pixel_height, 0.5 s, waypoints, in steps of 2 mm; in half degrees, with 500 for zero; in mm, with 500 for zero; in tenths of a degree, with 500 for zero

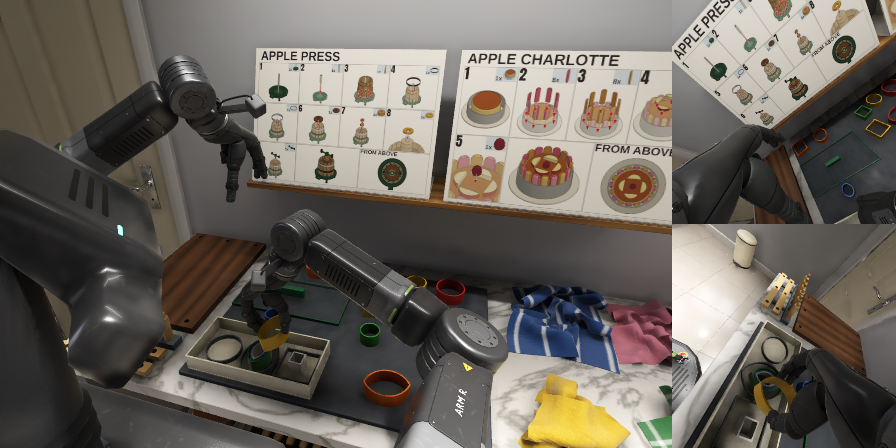R -136 542 588, 16 98 -8, -89 18 42, 44, tips 15 17 124, 24 76 126, 6 76 125, -10 42 56, -22 42 51. L -178 300 716, 0 100 0, -30 0 -95, 96, tips 15 12 123, 23 -106 124, 6 -106 125, -10 -40 66, -21 -39 60. Base. Camera 1505, -1 48 88, 100 2 0

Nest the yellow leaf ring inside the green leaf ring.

R251330475499484498485t501518497i499491499m500491498r500499501l500500500 L246183602500500500500t500500500i500500500r500500500l500500500 B500500500
